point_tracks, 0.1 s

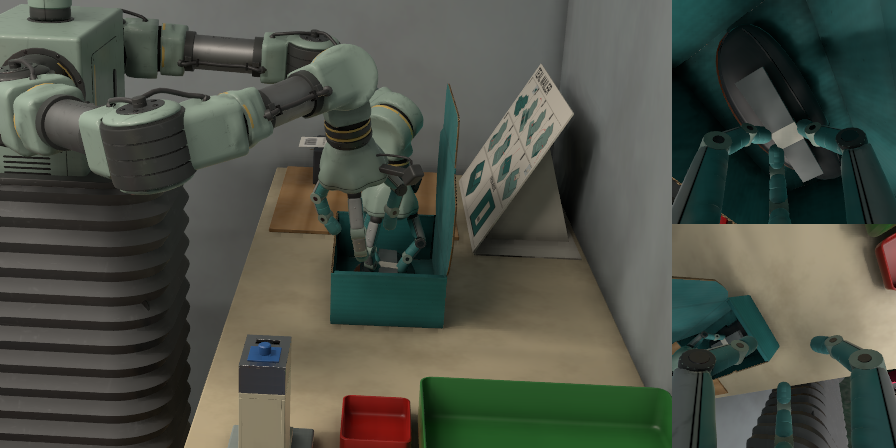R 35 11 1505, 12 81 58, -87 36 -33, 69, tips 0 -43 147, 37 21 147, -37 21 147. L 80 66 1796, -3 94 34, 100 4 -1, 27, tips 0 25 147, 15 -16 142, -10 -16 142. Base. Camera 707, 3 -94 -34
0: (351.1, 156.8, 1.436)
1: (388.6, 219.5, 1.520)
2: (332.0, 243.4, 1.491)
3: (0.000, -0.043, 0.147)
4: (0.037, 0.021, 0.147)
5: (-0.037, 0.021, 0.147)
10: (387.9, 193.3, 1.755)
11: (398.9, 264.2, 1.796)
12: (369.7, 263.1, 1.796)
13: (0.000, 0.025, 0.147)
14: (0.015, -0.016, 0.142)
15: (-0.010, -0.016, 0.142)
base: (0.000, 0.000, 0.000)

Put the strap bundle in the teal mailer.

0: (351.0, 156.9, 1.436)
1: (388.7, 219.5, 1.520)
2: (331.7, 243.5, 1.490)
5: (-0.037, 0.022, 0.147)
10: (387.6, 194.5, 1.756)
11: (399.3, 265.4, 1.797)
12: (368.5, 264.2, 1.797)
13: (0.000, 0.027, 0.147)
14: (0.017, -0.017, 0.142)
15: (-0.012, -0.017, 0.142)
